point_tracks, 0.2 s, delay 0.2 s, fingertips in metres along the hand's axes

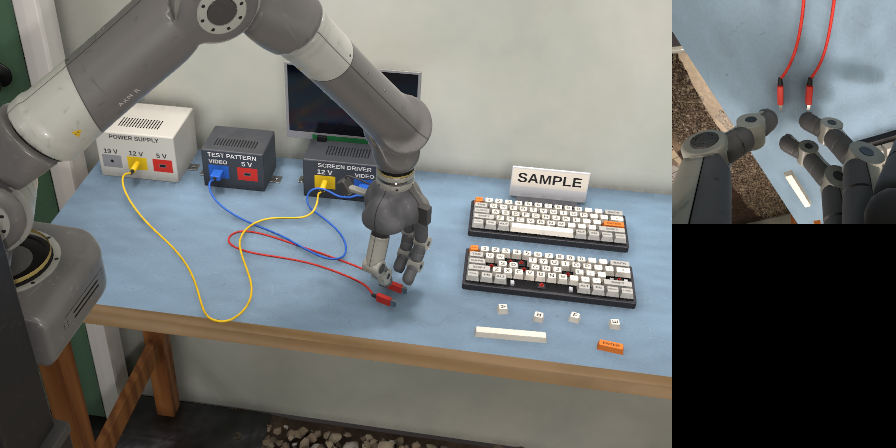R 93 77 1481, 0 81 59, 57 -49 66, 23, tips 0 -19 176, 30 121 160, 0 27 178, -30 6 176. Camera 1822, 0 -81 -58
0: (392.7, 210.2, 1.410)
1: (383.5, 275.3, 1.467)
2: (396.9, 262.0, 1.495)
3 thumb: (0.000, -0.019, 0.176)
4 index: (0.030, 0.121, 0.160)
5 middle: (0.000, 0.027, 0.178)
6 ring: (-0.030, 0.006, 0.176)

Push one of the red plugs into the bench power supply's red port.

0: (380.7, 222.0, 1.425)
1: (377.1, 282.2, 1.492)
2: (390.6, 266.9, 1.517)
6 ring: (-0.030, 0.006, 0.175)
